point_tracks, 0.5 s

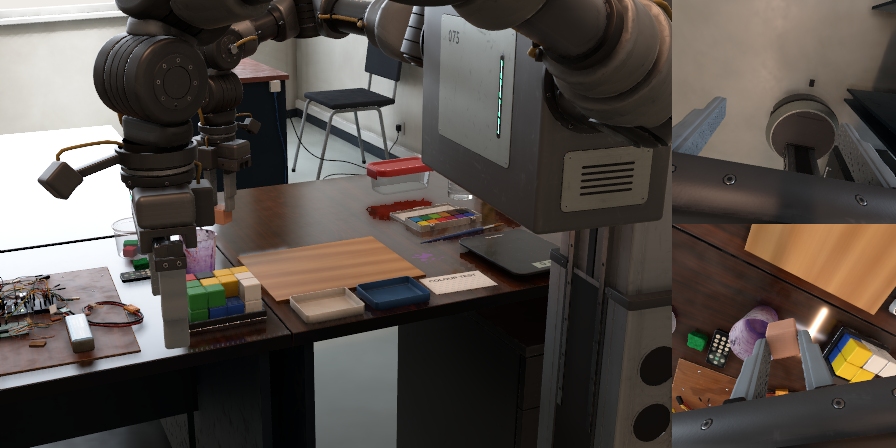R -214 -39 1588, 0 95 33, 88 16 -45, 29. L -153 75 778, 1 95 32, -29 -30 91, 110. Base. Camera 621, -1 -95 -32
0: (217.2, 139.0, 1.549)
1: (209.5, 200.0, 1.599)
2: (230.8, 203.8, 1.577)
10: (157.8, 178.4, 0.740)
11: (160.7, 279.3, 0.837)
12: (176.2, 335.1, 0.719)
base: (0.000, 0.000, 0.000)

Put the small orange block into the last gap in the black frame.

0: (225.1, 156.1, 1.433)
1: (222.7, 223.7, 1.471)
2: (234.3, 223.6, 1.471)
10: (157.7, 178.9, 0.739)
11: (160.6, 279.7, 0.837)
12: (176.1, 335.7, 0.719)
